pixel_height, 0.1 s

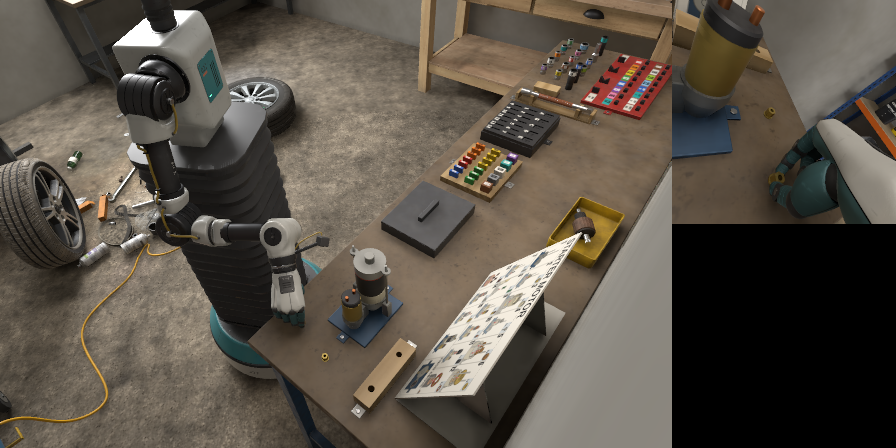R -179 949 565, 1 99 -12, 14 -12 -98, 1, tips 15 35 124, 16 57 125, 7 44 67, -10 40 59, -21 40 54. Base. Camera 970, -7 73 68, 100 10 0

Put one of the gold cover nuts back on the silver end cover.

R301313048500500500499t502514495i502487495m500500498r500500499l500501499
